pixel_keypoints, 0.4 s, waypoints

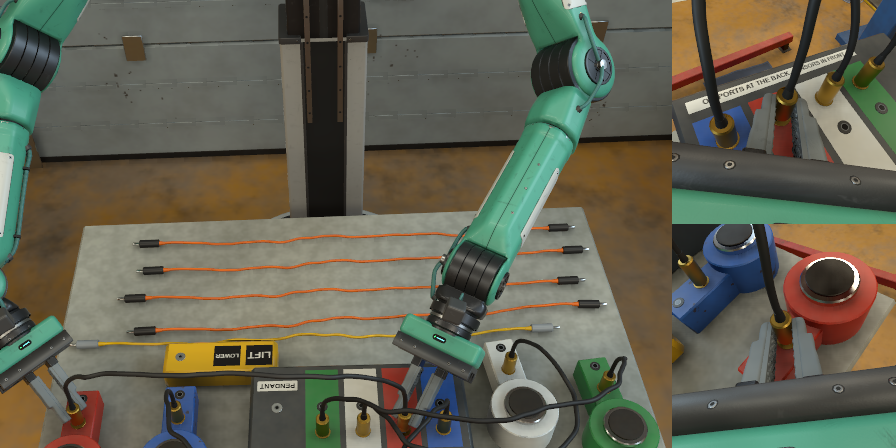R -370 257 1183, 61 79 0, -68 53 -51, 15. L 95 251 1125, -45 88 -12, -85 -38 37, 15. Base. Camera 1108, 0 -68 -73

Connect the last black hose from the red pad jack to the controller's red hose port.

R183673499251756503221791497 L609662500553770502587796497 B500500500
